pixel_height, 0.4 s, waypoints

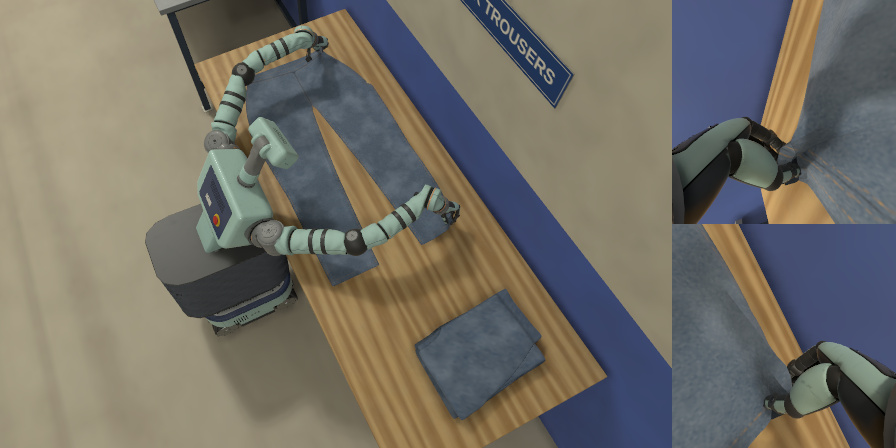R 371 1663 837, 9 95 -28, 90 4 44, 3, tips 14 26 106, 18 43 105, 3 40 107. L -120 1669 1697, -23 89 40, -90 -3 -44, 2, tips 15 -34 104, 17 -51 103, 4 -45 108. Base. Camera 1710, -2 90 45, 100 3 0

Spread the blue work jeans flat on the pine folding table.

R448217076501500500497t499505499i499497499m500498499 L316045062500499499498t502470483i500509497m501519489 B500500500
